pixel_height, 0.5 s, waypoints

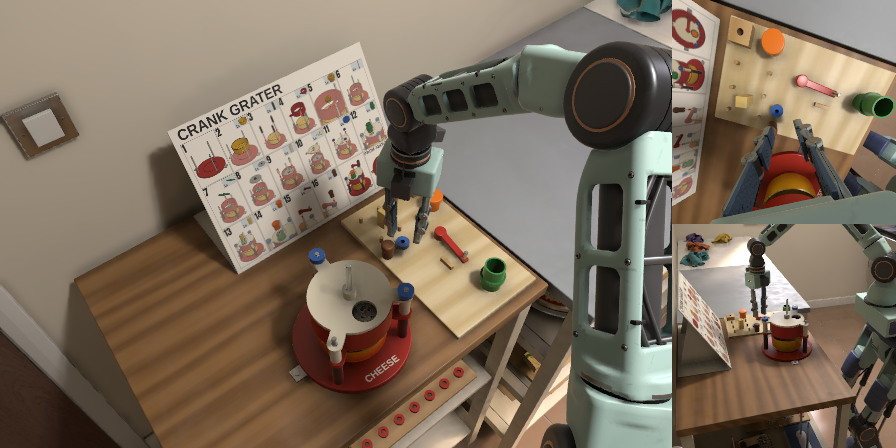R 87 793 645, 0 100 -1, 93 -1 -36, 36. Base. Camera 889, -4 77 64, 100 5 0

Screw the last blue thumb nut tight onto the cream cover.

R404229060501503500500 B500500500
